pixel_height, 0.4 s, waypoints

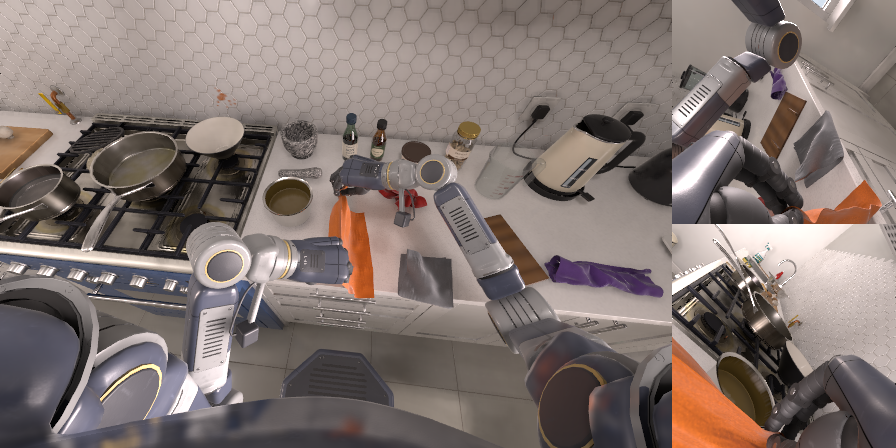R 13 496 416, -36 88 32, -89 -43 16, 0, tips 15 41 123, 23 53 125, 6 52 124, -10 43 56, -22 41 51. L -2 472 189, 18 93 33, -98 16 8, 0, tips 17 -41 123, 23 -53 125, 8 -47 125, -10 -43 56, -22 -42 51. Base. Head 6 57. Camera 1095, 0 84 54, 100 0 0

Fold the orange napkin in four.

R331195578500498503500t502517493i498490496m499493497r500500500l500500500 L323276598500501506500t501481492i498509496m497509495r500500500l500500500 B500500500
